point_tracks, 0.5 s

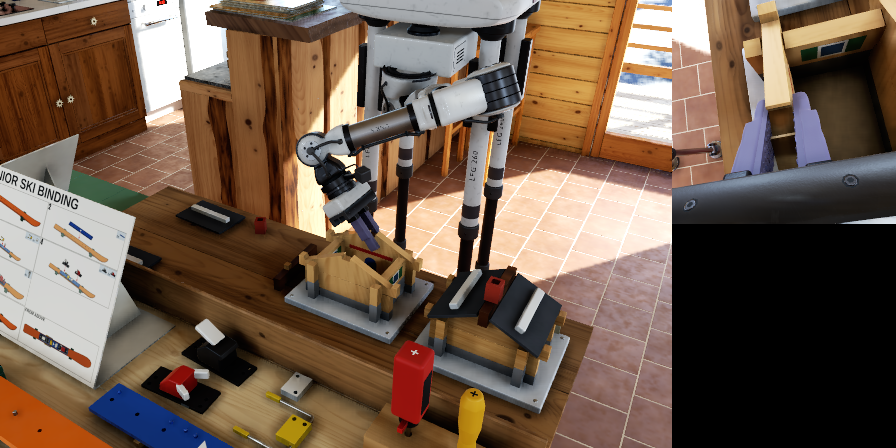R 80 36 1212, 55 83 10, -52 44 -73, 16. Base. Camera 750, 0 -86 -52
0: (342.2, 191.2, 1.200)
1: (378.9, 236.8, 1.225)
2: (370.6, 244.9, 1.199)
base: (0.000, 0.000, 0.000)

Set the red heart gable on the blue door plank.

0: (342.6, 191.5, 1.199)
1: (380.2, 236.0, 1.229)
2: (369.3, 246.6, 1.195)
